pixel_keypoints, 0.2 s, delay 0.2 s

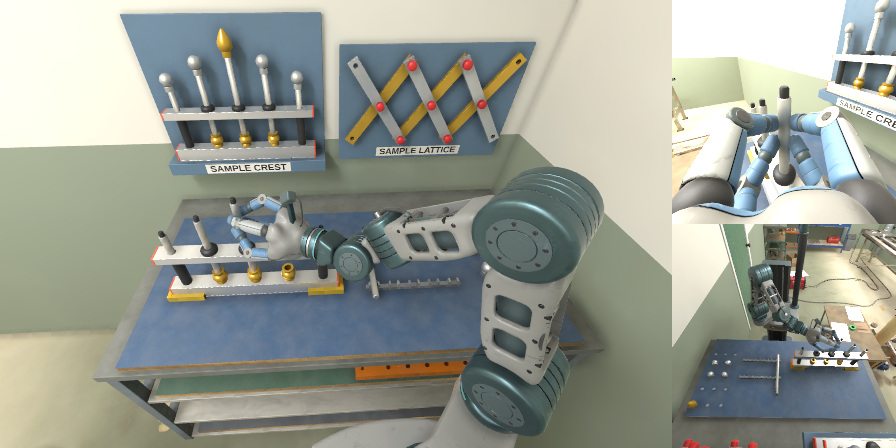R -196 -5 628, -90 -23 36, 35 9 93, 20, tips 0 -19 157, 20 0 157, 0 20 157, -19 0 156. Base. Head -4 43. Camera 684, 0 -73 -68

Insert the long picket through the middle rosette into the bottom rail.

R454520507402498518409500496t500507497i490500494m501488494r509500494 B500500500
